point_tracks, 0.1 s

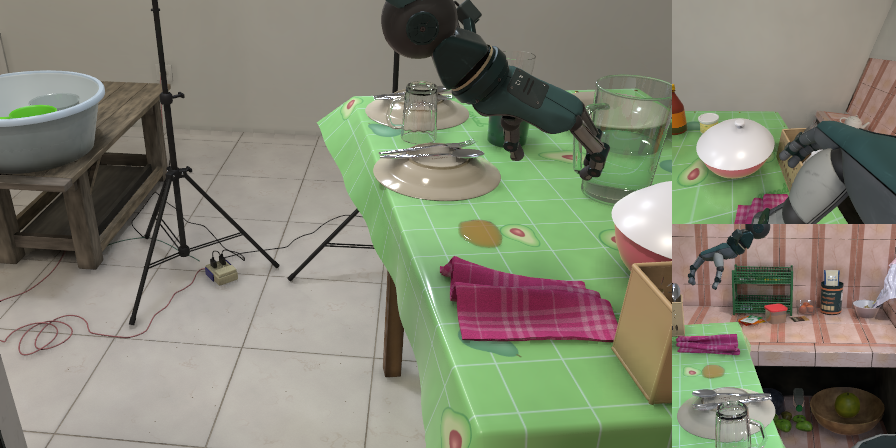R 251 -78 808, 32 56 76, 84 21 -50, 68, tips 15 5 124, 21 88 126, 4 89 125. Camera 1331, 1 -88 -48
0: (541.9, 81.9, 0.717)
1: (514.3, 150.0, 0.830)
2: (589.9, 162.1, 0.786)
3: (0.015, 0.005, 0.124)
4: (0.021, 0.088, 0.126)
5: (0.004, 0.089, 0.125)

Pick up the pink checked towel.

0: (541.3, 85.6, 0.719)
1: (513.8, 153.2, 0.833)
2: (589.4, 165.4, 0.788)
4: (0.021, 0.088, 0.125)
5: (0.004, 0.088, 0.125)
